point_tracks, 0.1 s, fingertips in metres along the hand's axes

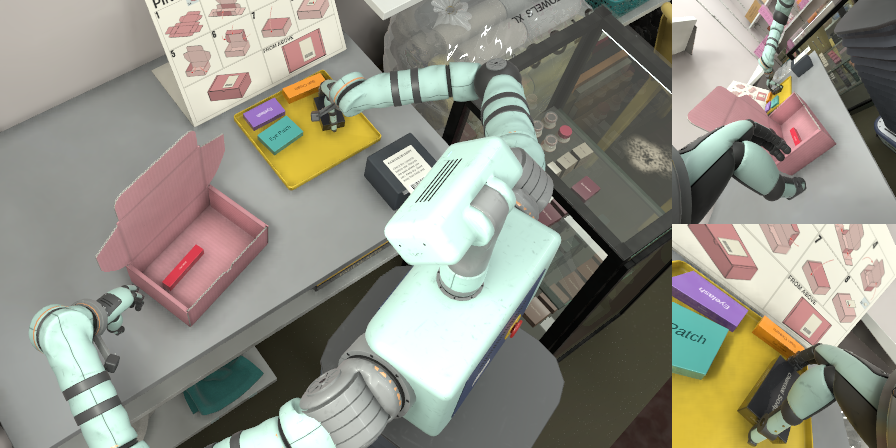R -17 -256 1823, -7 49 87, -27 -85 45, 80, tips 13 -8 104, 17 86 105, 4 83 105. L -361 162 1403, -3 41 91, -45 81 -38, 34, tips 13 -16 104, 18 -63 105, 4 -63 105. Base. Camera 2340, 7 -48 -87
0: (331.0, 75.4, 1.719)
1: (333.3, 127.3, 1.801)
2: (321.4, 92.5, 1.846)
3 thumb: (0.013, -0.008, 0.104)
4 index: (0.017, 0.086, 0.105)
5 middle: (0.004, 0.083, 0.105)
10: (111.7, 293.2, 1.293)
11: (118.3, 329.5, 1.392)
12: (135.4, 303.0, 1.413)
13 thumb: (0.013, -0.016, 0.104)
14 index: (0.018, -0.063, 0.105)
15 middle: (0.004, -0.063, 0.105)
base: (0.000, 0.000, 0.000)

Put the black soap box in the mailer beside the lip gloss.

0: (331.0, 75.4, 1.719)
1: (332.3, 124.4, 1.805)
2: (322.4, 95.3, 1.843)
3 thumb: (0.013, 0.014, 0.107)
4 index: (0.018, 0.071, 0.108)
5 middle: (0.004, 0.070, 0.105)
10: (111.7, 293.1, 1.293)
11: (118.3, 329.4, 1.392)
12: (135.5, 302.9, 1.413)
14 index: (0.017, -0.063, 0.105)
15 middle: (0.003, -0.062, 0.106)
